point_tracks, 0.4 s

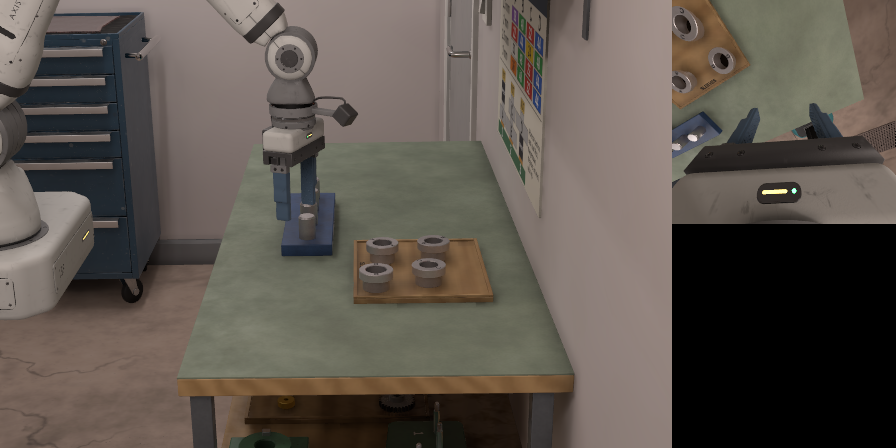R -59 -30 1657, 2 95 32, -41 30 -86, 72. Base. Camera 703, -2 -94 -33
0: (292.9, 124.0, 1.618)
1: (308.8, 194.3, 1.697)
2: (281.2, 212.2, 1.618)
base: (0.000, 0.000, 0.000)

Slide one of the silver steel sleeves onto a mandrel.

0: (345.9, 137.5, 1.692)
1: (363.5, 204.9, 1.767)
2: (329.9, 221.0, 1.696)
